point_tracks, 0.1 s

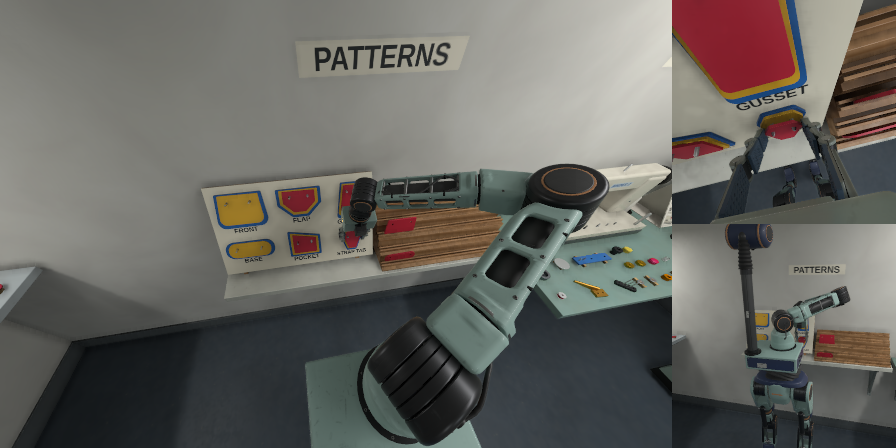R 61 43 811, -4 41 91, 99 -12 10, 60. Base. Head -10 48. Camera 772, 0 -67 -74
0: (355.9, 221.1, 0.702)
1: (340.9, 236.2, 0.807)
2: (362.5, 233.4, 0.815)
base: (0.000, 0.000, 0.000)
head: (-0.176, 0.837)

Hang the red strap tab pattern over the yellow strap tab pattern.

0: (355.9, 221.2, 0.702)
1: (339.5, 236.4, 0.807)
2: (363.9, 233.3, 0.816)
